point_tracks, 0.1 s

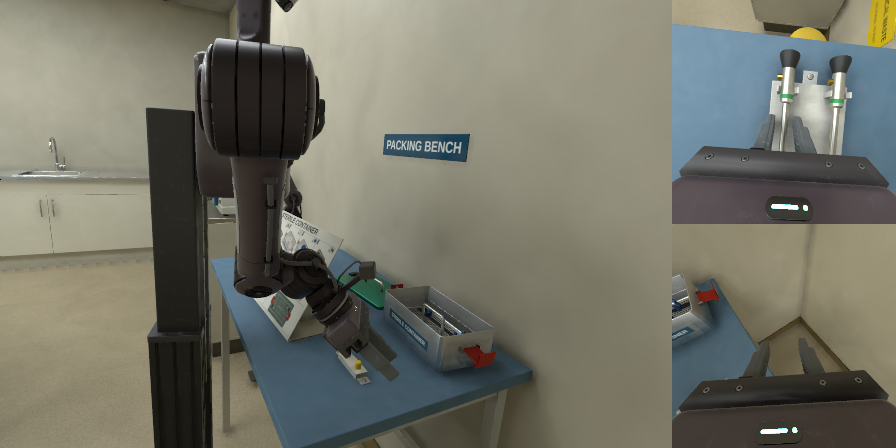R 88 230 593, 69 72 8, -10 21 -97, 41. L -226 140 1515, -22 81 54, 90 -5 44, 25. Base. Camera 506, 6 -97 -22
0: (338.3, 311.1, 0.583)
1: (387.2, 351.4, 0.622)
2: (388.9, 372.8, 0.563)
10: (285.9, 233.5, 1.450)
11: (286.9, 255.6, 1.525)
12: (276.6, 256.5, 1.505)
base: (0.000, 0.000, 0.000)

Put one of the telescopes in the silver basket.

0: (338.4, 311.0, 0.583)
1: (387.2, 351.3, 0.623)
2: (388.9, 372.7, 0.563)
10: (285.7, 233.5, 1.450)
11: (283.8, 255.8, 1.519)
12: (279.3, 256.2, 1.510)
